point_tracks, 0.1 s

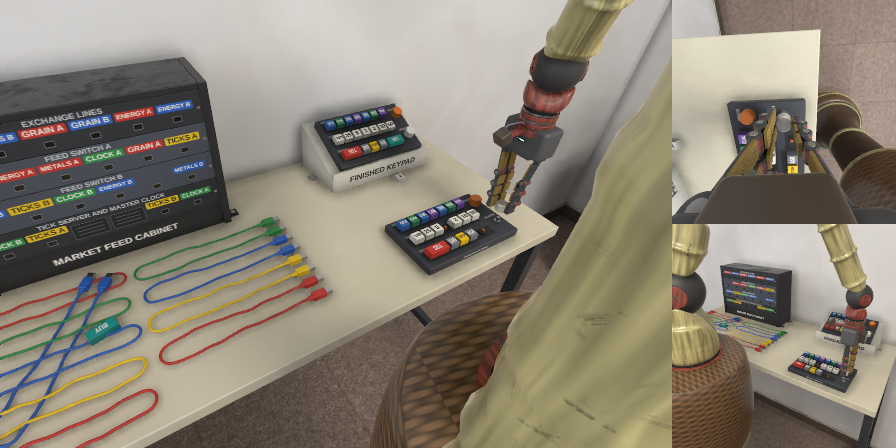R 357 -50 832, -5 76 65, 51 58 -64, 24. Base. Camera 570, 3 -76 -65
0: (523.6, 149.5, 0.754)
1: (495.4, 194.0, 0.846)
2: (511.5, 205.1, 0.818)
base: (0.000, 0.000, 0.000)

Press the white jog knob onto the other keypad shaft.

0: (523.3, 151.7, 0.758)
1: (497.2, 197.0, 0.846)
2: (510.2, 205.9, 0.824)
